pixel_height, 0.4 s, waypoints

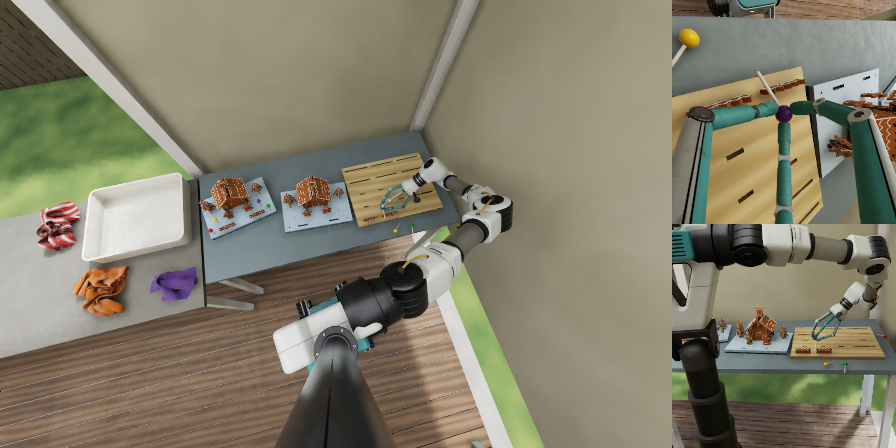R 226 1101 511, -62 74 -26, -75 -45 49, 15, tips 0 -14 199, 12 7 199, -12 7 199. Base. Camera 1185, -1 93 36, 100 1 0

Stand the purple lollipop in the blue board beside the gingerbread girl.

R361203104543452538485t500509497i488493495m511493496 B500500500
